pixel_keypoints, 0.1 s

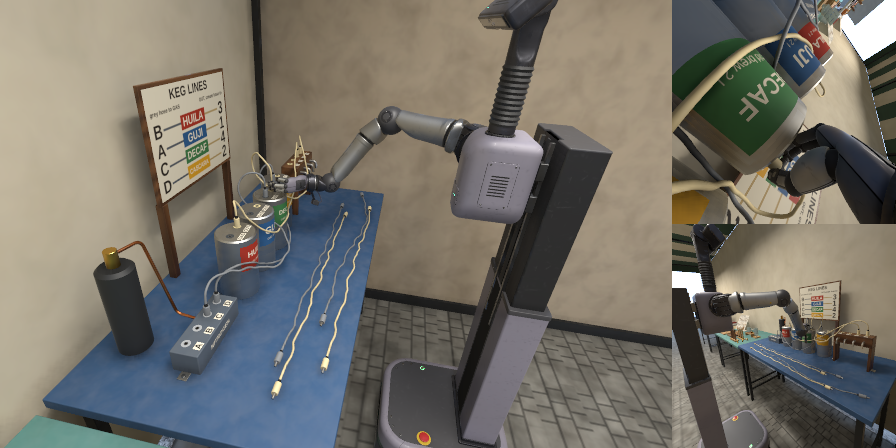R -219 -139 1269, -92 -20 32, -37 32 -87, 9, tips 11 30 104, 19 52 105, 6 50 106, -9 36 46. Base. Camera 726, 5 -87 -48

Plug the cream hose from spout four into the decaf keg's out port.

R467446496438437493435438501t503513495i499491498m499491495r500500501 B500500500
